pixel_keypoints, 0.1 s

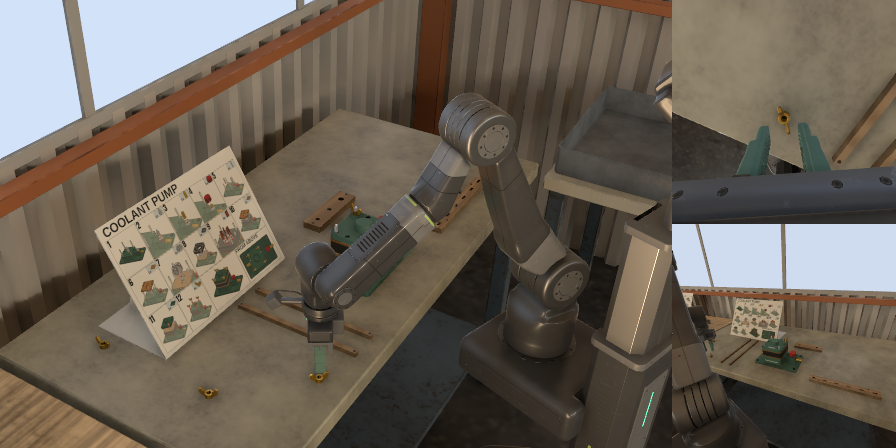R -32 265 1613, -2 83 56, -3 -56 83, 30. Base. Camera 1169, 1 -83 -55

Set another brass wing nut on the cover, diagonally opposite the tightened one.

R483630501 B500500500
